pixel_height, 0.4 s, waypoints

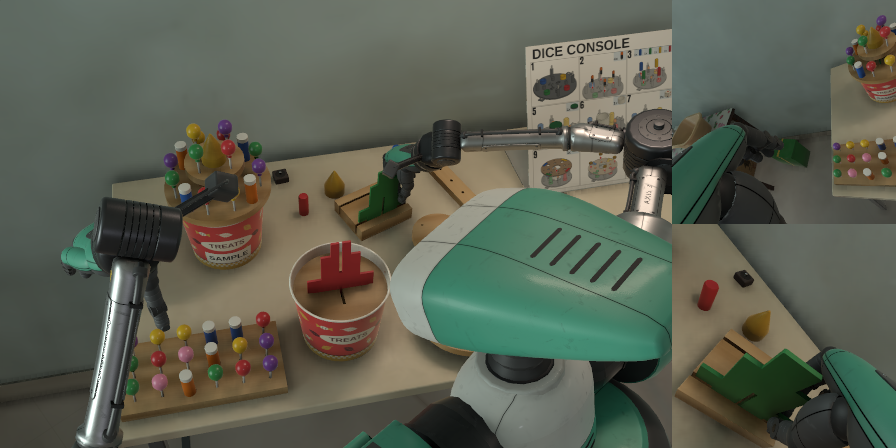R 118 1063 1071, 1 100 -2, -53 2 85, 4, tips 15 35 125, 24 53 126, 6 54 126, -10 40 66, -21 39 59. L -232 691 543, 0 100 0, 66 0 -75, 96, tips 15 12 123, 21 -106 124, 4 -106 125, -13 -107 122, -28 -104 102. Base. Camera 1126, 0 73 68, 100 0 0

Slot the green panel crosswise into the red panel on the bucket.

R398184085500499500496t501511496i498493497m499494497r500500498l500500498 L132288436
